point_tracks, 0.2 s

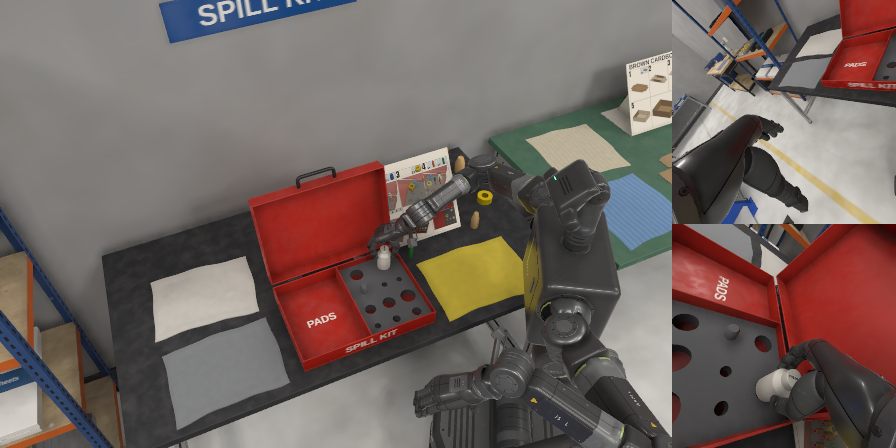R 160 102 1838, 3 68 73, -99 -9 12, 36, tips 14 20 124, 24 71 125, 7 72 125, -10 43 56, -22 42 51. L 242 394 1205, 5 70 71, 98 10 -17, 96, tips 15 12 123, 21 -106 124, 4 -106 125, -13 -107 122, -28 -104 102. Base. Camera 1484, -5 -70 -71
0: (384.3, 229.3, 1.750)
1: (391.4, 254.4, 1.835)
2: (374.5, 252.8, 1.841)
3: (0.014, 0.020, 0.124)
4: (0.024, 0.071, 0.125)
5: (0.007, 0.072, 0.125)
6: (-0.010, 0.043, 0.056)
7: (-0.022, 0.042, 0.051)
10: (451.3, 375.7, 1.120)
11: (473.0, 407.3, 1.196)
12: (419.1, 399.0, 1.215)
13: (0.015, 0.012, 0.123)
14: (0.021, -0.106, 0.124)
15: (0.004, -0.106, 0.125)
16: (-0.013, -0.107, 0.122)
17: (-0.028, -0.104, 0.102)
base: (0.000, 0.000, 0.000)

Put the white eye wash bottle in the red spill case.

0: (384.4, 230.6, 1.754)
1: (389.2, 255.3, 1.840)
2: (376.9, 254.1, 1.845)
3: (0.016, 0.045, 0.117)
4: (0.022, 0.060, 0.123)
5: (0.006, 0.058, 0.121)
7: (-0.021, 0.041, 0.051)
10: (451.2, 375.7, 1.120)
11: (473.0, 407.3, 1.196)
12: (419.1, 399.0, 1.215)
